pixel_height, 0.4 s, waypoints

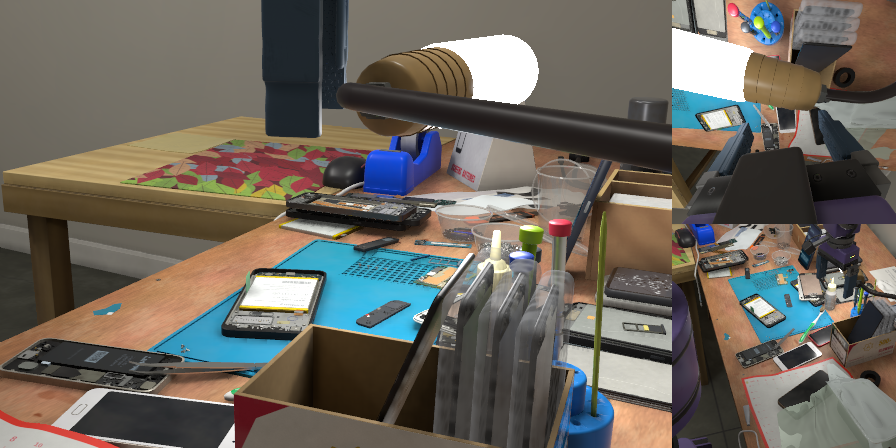R -14 66 478, 0 100 0, -13 0 -99, 94. Camera 294, 0 28 96, 100 -1 0

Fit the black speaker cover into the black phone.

R298102224500493500480
